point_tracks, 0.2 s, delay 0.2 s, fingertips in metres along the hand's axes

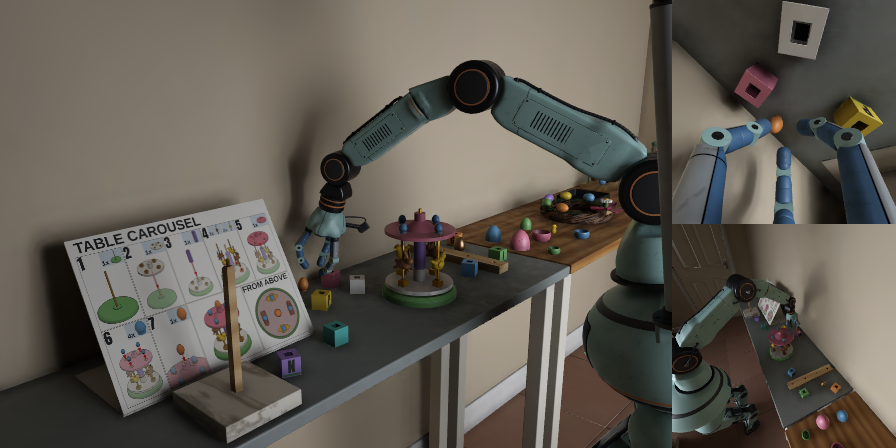R -46 98 1486, -23 90 37, -36 27 -89, 34, tips 0 -25 147, 21 12 146, -22 12 147. Base. Camera 1354, -2 -96 -26
0: (326.9, 218.6, 1.442)
1: (319.9, 260.1, 1.510)
2: (311.2, 267.6, 1.462)
3 thumb: (0.000, -0.025, 0.147)
4 index: (0.021, 0.012, 0.146)
5 middle: (-0.022, 0.012, 0.147)
base: (0.000, 0.000, 0.000)

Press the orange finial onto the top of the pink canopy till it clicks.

0: (322.0, 223.7, 1.450)
1: (314.2, 264.2, 1.520)
2: (305.7, 272.0, 1.472)
3 thumb: (0.000, -0.026, 0.147)
4 index: (0.022, 0.013, 0.146)
5 middle: (-0.021, 0.013, 0.147)
